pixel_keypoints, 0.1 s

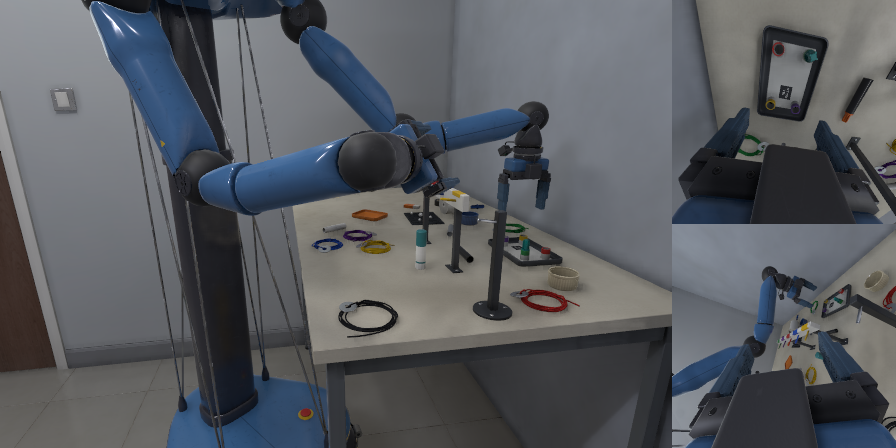R 170 -114 693, 58 -16 80, 43 89 -14, 94. L 486 -50 1063, 3 95 31, -99 6 -9, 94. Base. Camera 392, -3 -96 -28

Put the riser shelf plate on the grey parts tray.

done
